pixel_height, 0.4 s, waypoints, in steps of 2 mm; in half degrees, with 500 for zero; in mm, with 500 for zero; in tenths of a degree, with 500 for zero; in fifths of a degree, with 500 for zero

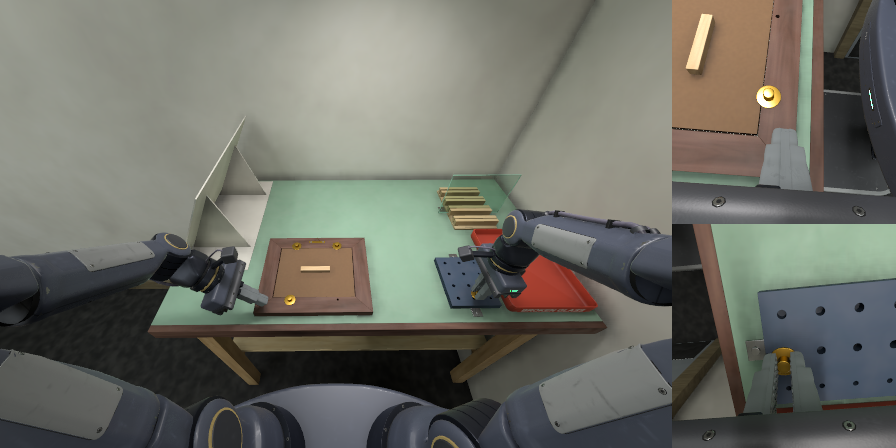R 350 549 301, 0 100 0, -1 0 100, 11. L -175 541 275, 64 77 1, 1 0 -100, 0. Base. Head 0 46. Camera 1459, 0 72 70, 100 0 0

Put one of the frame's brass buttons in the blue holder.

R476293448500499499489 L260299459500500500501 E501500
